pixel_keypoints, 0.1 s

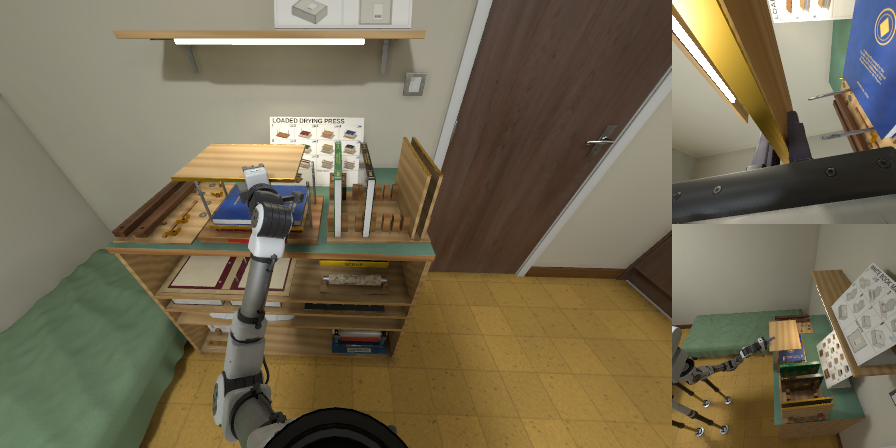R -222 -133 619, -43 -57 70, -1 78 63, 10. Base. Head 0 39. Camera 552, 0 -78 -63

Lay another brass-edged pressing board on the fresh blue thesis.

R427469529416430527418439517 B500500500
